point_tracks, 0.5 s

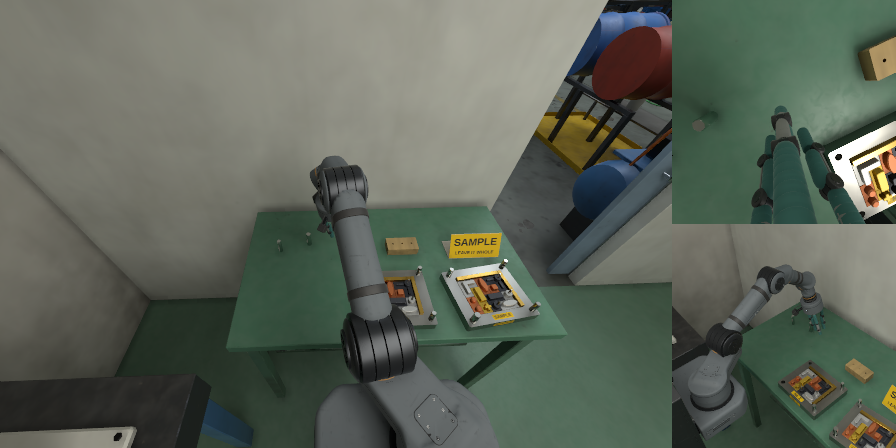R 7 30 1017, 12 55 83, 92 -38 11, 34. Base. Camera 1696, 0 -70 -72
0: (332.8, 212.4, 0.918)
1: (330.3, 233.6, 1.014)
2: (343.4, 228.2, 1.020)
base: (0.000, 0.000, 0.000)

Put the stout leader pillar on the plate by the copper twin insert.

0: (308.4, 207.4, 0.957)
1: (304.0, 228.9, 1.048)
2: (313.6, 220.5, 1.071)
